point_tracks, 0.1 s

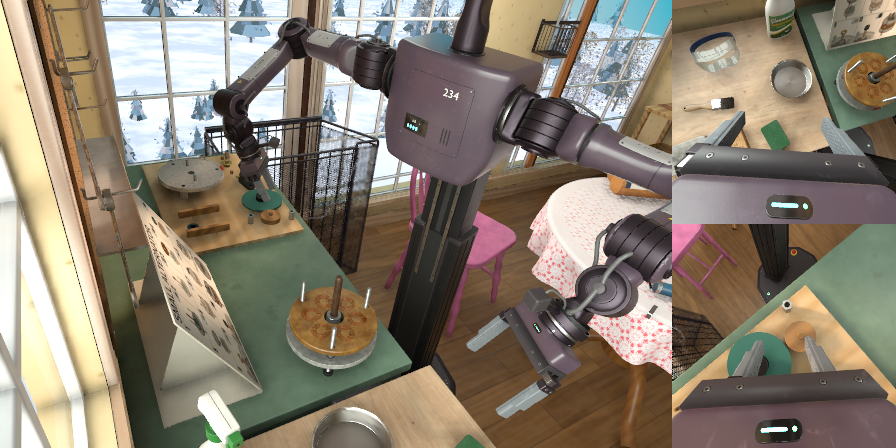R -202 -97 1403, 33 80 49, -12 56 -82, 59. L 238 232 722, -64 67 37, -13 -58 80, 110. Base. Camera 836, 11 -81 -57
0: (250.6, 155.5, 1.344)
1: (270.6, 184.1, 1.435)
2: (264.3, 197.3, 1.370)
10: (553.1, 328.0, 0.677)
11: (473.8, 340.5, 0.775)
12: (507.4, 411.5, 0.670)
base: (0.000, 0.000, 0.000)

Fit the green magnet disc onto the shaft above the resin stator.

0: (246.9, 147.6, 1.386)
1: (269.2, 177.9, 1.465)
2: (257.7, 189.0, 1.404)
10: (553.0, 328.1, 0.678)
11: (473.8, 340.6, 0.775)
12: (507.4, 411.6, 0.670)
